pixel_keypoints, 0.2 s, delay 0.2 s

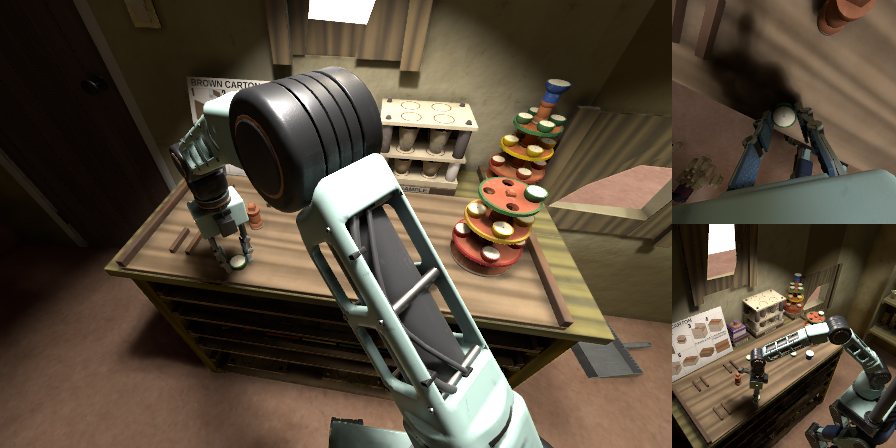R -238 83 703, 0 70 71, 81 -42 41, 39. Base. Head 8 45. Camera 605, 0 -71 -71

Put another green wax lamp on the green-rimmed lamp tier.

R386494492391555496409541490 E500500
